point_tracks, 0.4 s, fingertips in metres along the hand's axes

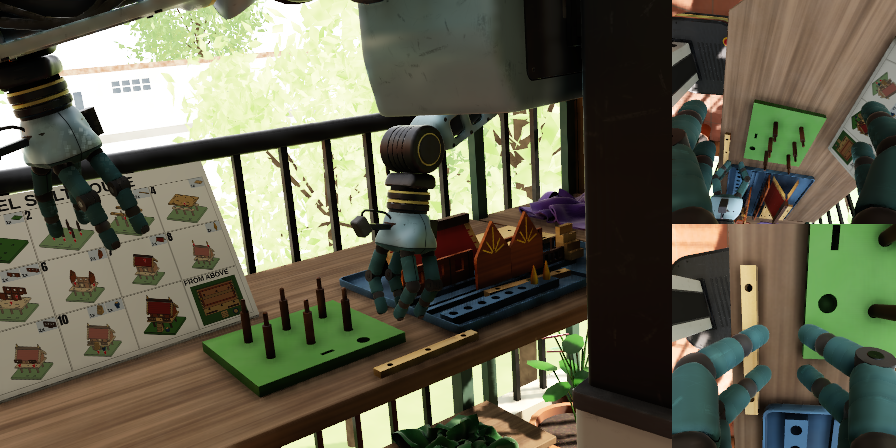R 92 116 921, -6 100 8, -56 -10 82, 21, tips 18 -19 131, 19 19 131, -19 19 131, -19 -19 131. L -272 1 737, 25 90 37, -73 -8 68, 112, tips 19 66 131, 19 -66 131, -19 -66 131, -19 66 131. Base. Camera 398, -11 -97 -23
0: (405.8, 220.3, 0.912)
1: (409.3, 307.9, 0.905)
2: (390.7, 302.0, 0.938)
3 thumb: (0.018, -0.019, 0.131)
4 index: (0.019, 0.019, 0.131)
5 middle: (-0.019, 0.019, 0.131)
6 ring: (-0.019, -0.019, 0.131)
10: (50.7, 123.0, 0.693)
11: (67.6, 219.6, 0.782)
12: (123.8, 229.3, 0.693)
13 thumb: (0.019, 0.066, 0.131)
14 index: (0.019, -0.066, 0.131)
15 middle: (-0.019, -0.066, 0.131)
16 ring: (-0.019, 0.066, 0.131)
base: (0.000, 0.000, 0.000)

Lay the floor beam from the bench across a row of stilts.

0: (413.8, 243.2, 0.877)
1: (433.4, 330.9, 0.881)
2: (414.0, 324.2, 0.916)
3 thumb: (0.019, -0.019, 0.131)
4 index: (0.019, 0.019, 0.132)
6 ring: (-0.019, -0.018, 0.132)
10: (50.3, 123.3, 0.692)
11: (67.3, 219.8, 0.782)
12: (123.3, 229.6, 0.693)
